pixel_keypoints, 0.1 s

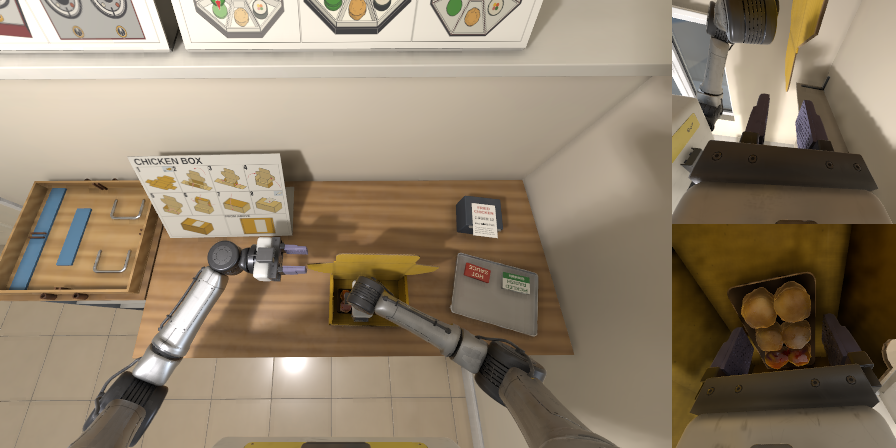R 72 239 821, 0 37 93, -3 93 -37, 86. L -80 85 630, 100 2 -2, 2 -93 36, 35. Base. Head 0 69. Camera 885, 0 -36 -93

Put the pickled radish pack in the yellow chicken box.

R528606429523585440524642437 L415551500 B500500500
